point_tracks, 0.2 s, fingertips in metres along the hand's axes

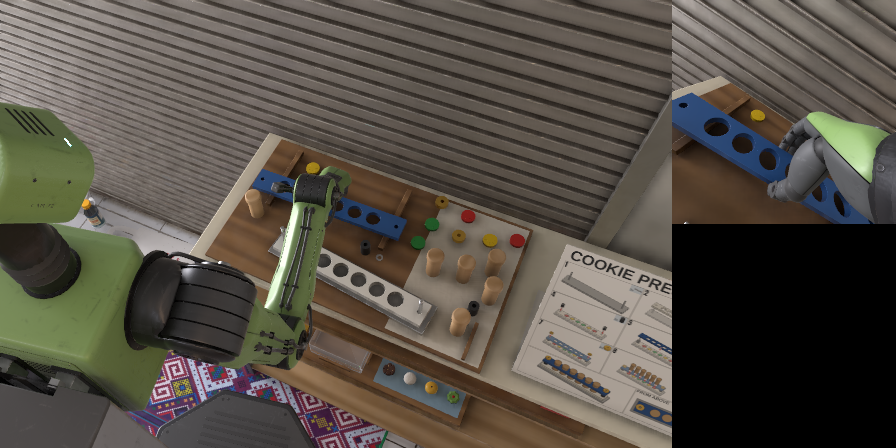R -18 -51 1401, -3 49 87, 39 -79 46, 46, tips 15 15 124, 23 76 125, 6 76 125, -10 42 56. Base. Camera 1210, -4 -52 -85
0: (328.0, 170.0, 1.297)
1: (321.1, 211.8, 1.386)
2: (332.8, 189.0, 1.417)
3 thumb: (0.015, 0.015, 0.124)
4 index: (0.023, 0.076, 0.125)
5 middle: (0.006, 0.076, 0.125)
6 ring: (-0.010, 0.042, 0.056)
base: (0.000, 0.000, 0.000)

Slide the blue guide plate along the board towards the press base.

0: (326.8, 174.1, 1.303)
1: (321.4, 212.9, 1.395)
2: (330.5, 195.4, 1.419)
3 thumb: (0.018, 0.046, 0.116)
4 index: (0.022, 0.060, 0.122)
5 middle: (0.006, 0.060, 0.121)
6 ring: (-0.010, 0.042, 0.057)
